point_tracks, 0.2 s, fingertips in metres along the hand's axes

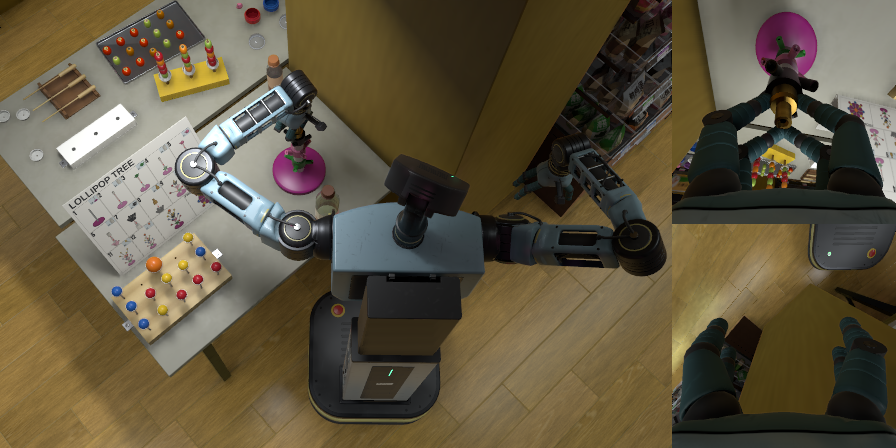R 533 -88 1834, -3 38 93, -100 -2 -2, 112, tips 19 -66 131, 19 66 131, -19 66 131, -19 -66 131. L -116 -256 1879, -13 27 95, -56 77 -30, 20, tips 19 18 129, 19 -18 131, -19 -5 126, -19 5 125. Base. Camera 1897, 3 -37 -93
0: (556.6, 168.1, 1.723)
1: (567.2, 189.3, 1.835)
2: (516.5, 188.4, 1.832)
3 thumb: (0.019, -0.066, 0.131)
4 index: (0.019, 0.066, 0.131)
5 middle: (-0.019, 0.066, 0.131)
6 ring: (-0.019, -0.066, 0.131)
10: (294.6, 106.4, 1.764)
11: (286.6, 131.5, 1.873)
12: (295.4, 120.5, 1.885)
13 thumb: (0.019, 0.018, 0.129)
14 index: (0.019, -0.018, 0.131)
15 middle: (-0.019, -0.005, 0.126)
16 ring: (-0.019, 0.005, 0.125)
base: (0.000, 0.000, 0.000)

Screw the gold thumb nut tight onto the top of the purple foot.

0: (556.6, 168.0, 1.723)
1: (567.1, 189.3, 1.835)
2: (516.4, 188.4, 1.832)
10: (294.4, 106.0, 1.764)
11: (288.2, 129.6, 1.874)
12: (293.7, 122.5, 1.882)
13 thumb: (0.019, 0.002, 0.123)
14 index: (0.019, 0.008, 0.119)
15 middle: (-0.019, 0.011, 0.117)
16 ring: (-0.019, -0.011, 0.116)
